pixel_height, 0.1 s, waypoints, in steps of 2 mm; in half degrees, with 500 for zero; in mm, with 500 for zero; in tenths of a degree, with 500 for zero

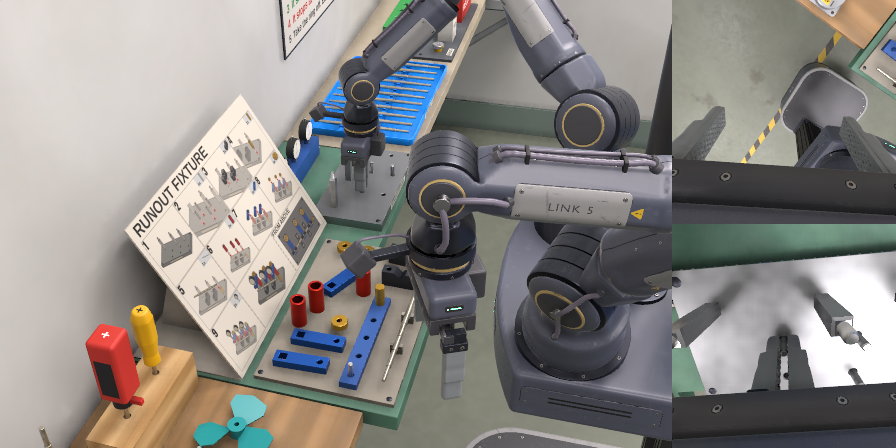R 12 938 1401, 0 100 0, 30 0 95, 6. L 83 665 667, 0 100 0, -15 0 99, 110. Base. Camera 1775, -2 59 80, 100 4 0

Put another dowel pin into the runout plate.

R361183419500501500512 L436346555501501500500 B500500500
